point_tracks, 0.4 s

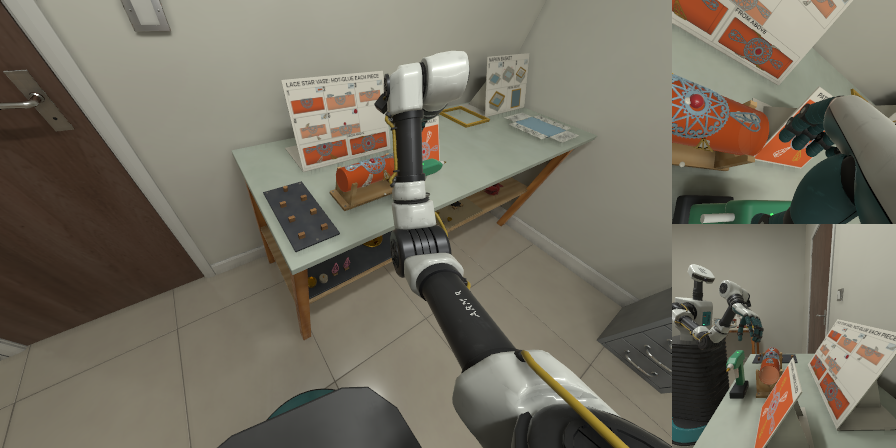R 200 -213 609, 20 61 77, -9 -77 63, 69, tips 15 5 124, 21 89 125, 4 90 125, -13 90 122, -27 92 108. Base. Camera 502, 6 -67 -74
0: (411.6, 99.1, 0.517)
1: (413.8, 154.2, 0.581)
2: (404.1, 136.0, 0.637)
3: (0.015, 0.005, 0.124)
4: (0.021, 0.089, 0.125)
5: (0.004, 0.090, 0.125)
6: (-0.013, 0.090, 0.122)
7: (-0.027, 0.092, 0.108)
base: (0.000, 0.000, 0.000)

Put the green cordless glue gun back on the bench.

0: (426.9, 109.7, 0.504)
1: (434.7, 159.9, 0.578)
2: (410.8, 143.6, 0.628)
3: (0.015, 0.004, 0.124)
5: (0.004, 0.089, 0.125)
7: (-0.027, 0.092, 0.109)
